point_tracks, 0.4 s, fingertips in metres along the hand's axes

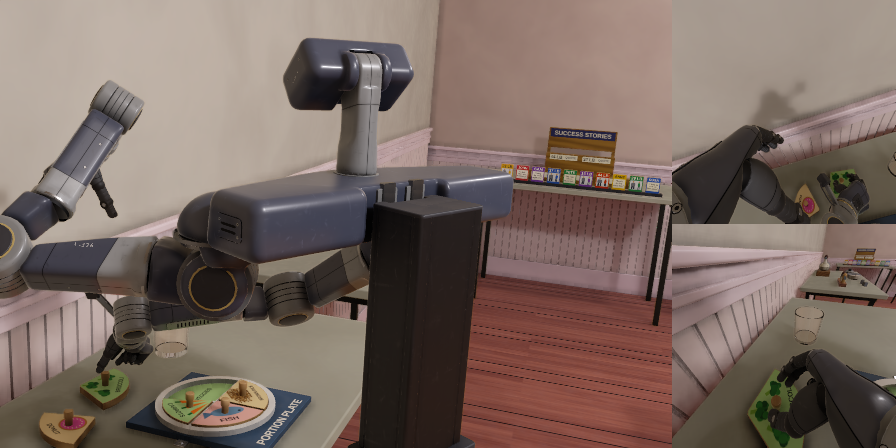R -479 292 1519, -59 73 35, 30 -20 93, 39, tips 15 20 124, 24 74 126, 6 75 126, -10 40 66, -21 39 59. L -456 -27 1284, 1 85 52, 98 9 -17, 96, tips 15 12 123, 21 -106 124, 4 -106 125, -13 -107 122, -28 -104 102. Base. Camera 716, 5 -97 -22
0: (136.6, 322.6, 1.477)
1: (99.9, 366.7, 1.491)
2: (116.6, 355.9, 1.546)
3 thumb: (0.015, 0.020, 0.124)
4 index: (0.024, 0.074, 0.126)
5 middle: (0.006, 0.075, 0.126)
6 ring: (-0.010, 0.040, 0.066)
7 little: (-0.021, 0.039, 0.059)
10: (65.9, 146.8, 1.222)
11: (109.9, 210.6, 1.275)
12: (50.0, 204.9, 1.294)
13 thumb: (0.015, 0.012, 0.123)
14 index: (0.021, -0.106, 0.124)
15 middle: (0.004, -0.106, 0.125)
16 ring: (-0.013, -0.107, 0.122)
17 little: (-0.028, -0.104, 0.102)
base: (0.000, 0.000, 0.000)

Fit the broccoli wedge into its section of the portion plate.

0: (137.3, 323.0, 1.478)
1: (100.6, 367.0, 1.492)
2: (117.3, 356.2, 1.547)
3 thumb: (0.015, 0.020, 0.125)
10: (65.9, 146.8, 1.222)
11: (109.9, 210.6, 1.275)
12: (49.9, 204.9, 1.294)
